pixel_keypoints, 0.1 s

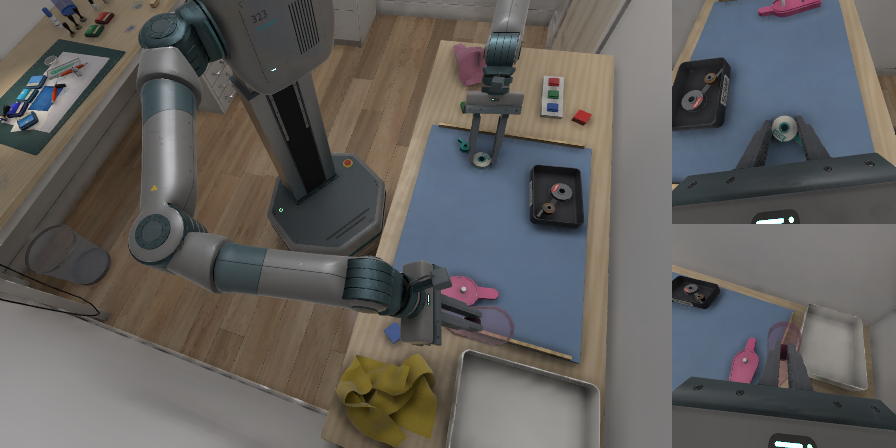R 252 178 655, 80 34 50, -12 90 -43, 13. L 392 -178 953, 1 88 47, -98 -9 20, 46. Base. Camera 854, -14 -44 -89

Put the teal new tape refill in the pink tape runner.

R592620500635634496635651504 L653329495634398495655399497 B500500500
